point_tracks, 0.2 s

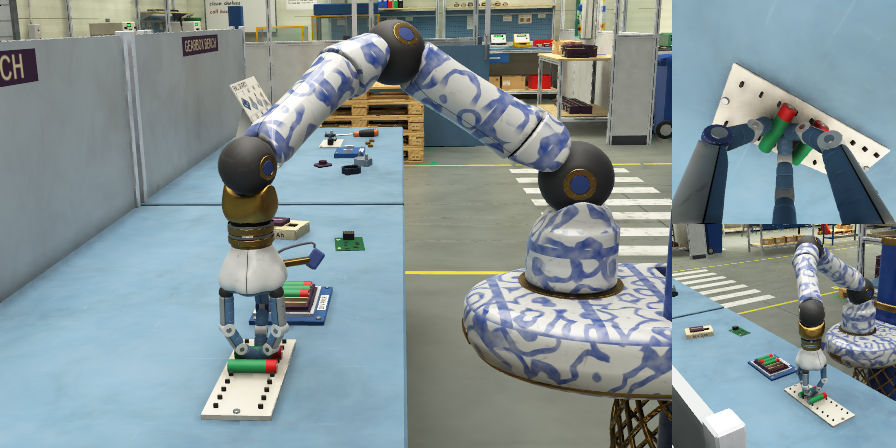R -106 169 1075, 2 97 25, -9 25 -96, 10, tips 0 -24 146, 6 4 145, -5 4 146. Base. Camera 1311, -2 -97 -24
0: (251.8, 263.7, 1.045)
1: (258.3, 344.6, 1.089)
2: (254.2, 353.6, 1.061)
3: (0.000, -0.024, 0.146)
4: (0.006, 0.004, 0.145)
5: (-0.005, 0.004, 0.146)
base: (0.000, 0.000, 0.000)

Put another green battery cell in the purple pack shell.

0: (253.1, 249.3, 1.043)
1: (257.2, 332.6, 1.082)
2: (254.0, 338.2, 1.063)
3: (0.000, -0.012, 0.142)
4: (-0.004, -0.003, 0.138)
5: (0.007, -0.004, 0.138)
